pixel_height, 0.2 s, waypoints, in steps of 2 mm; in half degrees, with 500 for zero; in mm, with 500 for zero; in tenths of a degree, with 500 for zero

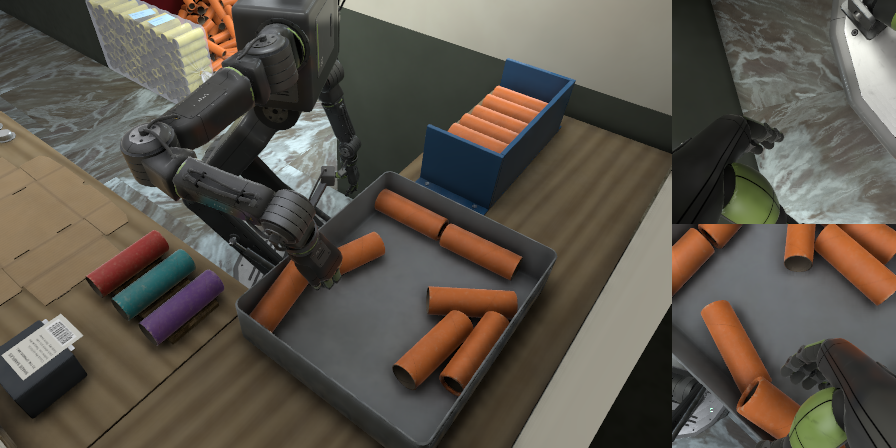R -59 738 647, -36 73 59, 76 59 -26, 70, tips 15 4 125, 21 89 125, 4 89 125, -13 90 122, -27 91 109. L -11 1330 1525, -62 72 30, -74 -67 8, 96, tips 15 12 123, 21 -106 124, 4 -106 125, -13 -107 122, -28 -104 102. Base. Camera 1685, -1 71 70, 100 1 0

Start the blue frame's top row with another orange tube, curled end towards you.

R295267469502505503501t500500500i500500500m501501499l500501500 L336184177500500500500t500500500 B499500500
